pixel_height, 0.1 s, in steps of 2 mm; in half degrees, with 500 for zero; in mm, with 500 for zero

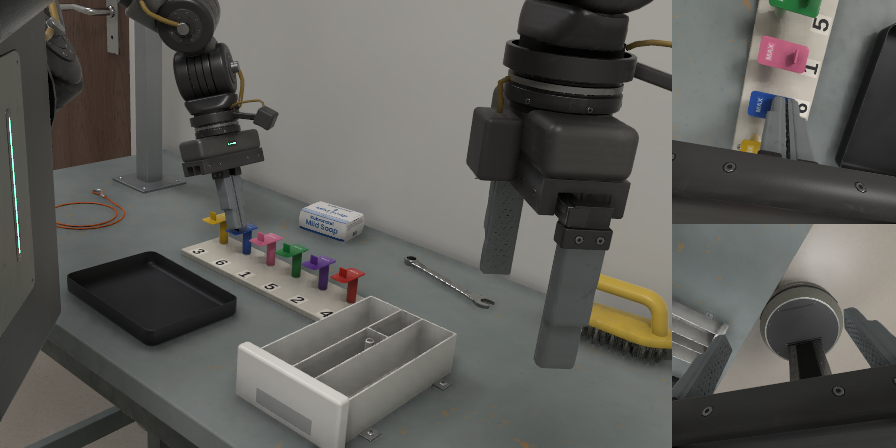R 133 201 420, 0 100 0, 7 0 -100, 110. L -110 393 1002, 26 94 -22, -65 0 -76, 1. Camera 1222, 3 36 93, 100 -8 0

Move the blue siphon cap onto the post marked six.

R523293511500500500500 L235218416500501501517
